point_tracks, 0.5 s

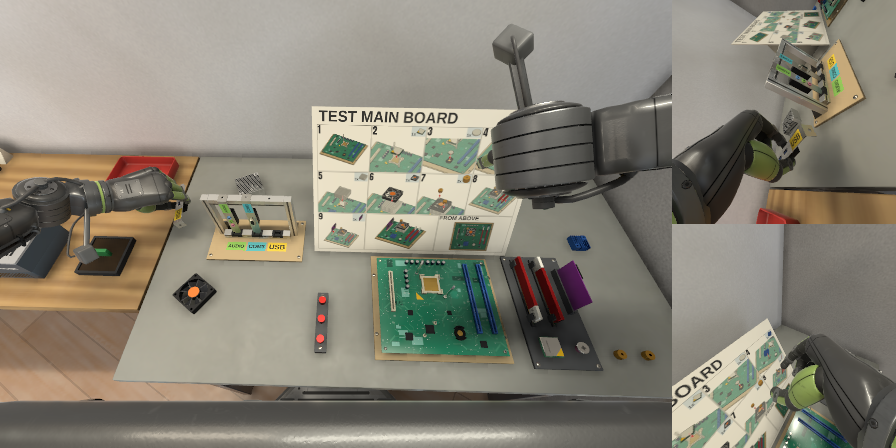R 245 -97 443, -9 -1 100, 97 -23 9, 19, tips 15 23 125, 15 70 125, 6 44 74, -10 40 66, -21 39 60. L -348 -49 664, 15 8 99, -91 40 11, 3, tips 15 -33 124, 16 -58 125, 7 -45 63, -10 -42 56, -22 -42 51. Base. Head 0 56. Camera 587, 0 -56 -83
0: (569.8, 134.7, 0.323)
1: (487.3, 160.8, 0.441)
2: (511.2, 155.5, 0.444)
3: (0.015, 0.023, 0.125)
4: (0.015, 0.070, 0.125)
5: (0.006, 0.044, 0.074)
6: (-0.010, 0.040, 0.066)
7: (-0.021, 0.039, 0.060)
10: (136.4, 191.5, 0.545)
11: (175.4, 203.5, 0.665)
12: (184.2, 199.2, 0.662)
13: (0.015, -0.033, 0.124)
14: (0.016, -0.058, 0.125)
15: (0.007, -0.045, 0.063)
16: (-0.010, -0.042, 0.056)
17: (-0.022, -0.042, 0.051)
base: (0.000, 0.000, 0.000)
head: (0.000, 0.979)

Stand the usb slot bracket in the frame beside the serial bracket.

0: (570.0, 134.9, 0.323)
1: (487.4, 160.9, 0.441)
2: (511.3, 155.5, 0.444)
4: (0.014, 0.070, 0.125)
5: (0.006, 0.044, 0.073)
7: (-0.021, 0.039, 0.059)
10: (130.0, 176.6, 0.529)
11: (177.9, 191.0, 0.646)
12: (183.6, 184.4, 0.643)
13: (0.016, -0.047, 0.120)
14: (0.018, -0.045, 0.121)
16: (-0.010, -0.042, 0.057)
17: (-0.021, -0.041, 0.052)
